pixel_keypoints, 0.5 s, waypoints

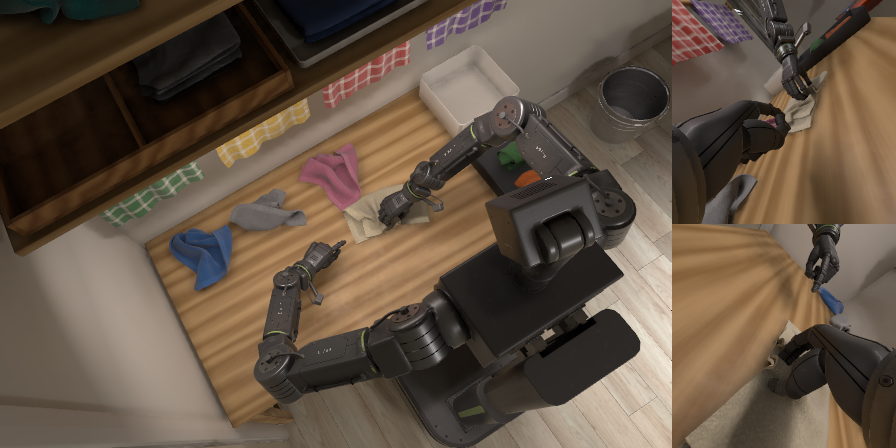R 174 -13 1570, 4 39 92, -92 37 -12, 29, tips 13 20 104, 18 61 105, 3 62 106, -11 58 103, -24 60 93. L -12 91 1504, 30 4 95, -49 86 12, 0, tips 28 -66 79, 24 -92 102, 4 -33 54, -9 -31 49, -19 -31 46. Base. Camera 2288, -10 -36 -93

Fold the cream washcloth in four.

R557468500565486501544499500t500487500i500508500m500507500r500512499l500511499 L481548500t500500500i500500500m500500501r500500500l501500500 B500500500
